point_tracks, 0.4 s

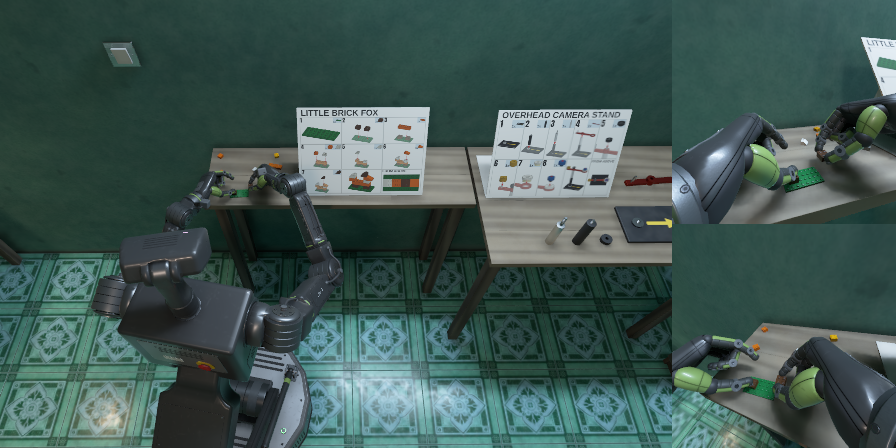R -287 -132 1626, -70 41 58, -7 -85 52, 4, tips 15 34 124, 16 61 125, 7 44 65, -10 42 58, -21 41 52. L -357 -135 1628, 65 -1 76, 11 99 -8, 16, tips 15 -25 125, 15 -69 126, 6 -43 74, -10 -40 66, -21 -39 59. Base. Camera 2108, 0 -55 -84
0: (272.7, 167.1, 1.556)
1: (250.6, 186.9, 1.620)
2: (250.7, 181.3, 1.632)
3: (0.015, 0.034, 0.124)
4: (0.016, 0.061, 0.125)
5: (0.007, 0.044, 0.065)
6: (-0.010, 0.042, 0.058)
7: (-0.021, 0.041, 0.052)
10: (199.6, 181.2, 1.537)
11: (230.6, 188.5, 1.627)
12: (229.7, 178.0, 1.630)
13: (0.015, -0.025, 0.125)
14: (0.015, -0.069, 0.126)
15: (0.006, -0.043, 0.074)
16: (-0.010, -0.040, 0.066)
17: (-0.021, -0.039, 0.059)
base: (0.000, 0.000, 0.000)

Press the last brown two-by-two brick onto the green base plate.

0: (272.7, 167.2, 1.556)
1: (250.6, 186.5, 1.621)
2: (250.7, 181.7, 1.631)
3: (0.016, 0.039, 0.123)
4: (0.016, 0.057, 0.124)
5: (0.007, 0.045, 0.065)
6: (-0.010, 0.042, 0.057)
10: (199.8, 181.8, 1.541)
11: (230.7, 189.0, 1.630)
12: (229.8, 178.8, 1.633)
13: (0.015, -0.026, 0.124)
16: (-0.010, -0.041, 0.066)
17: (-0.021, -0.040, 0.059)
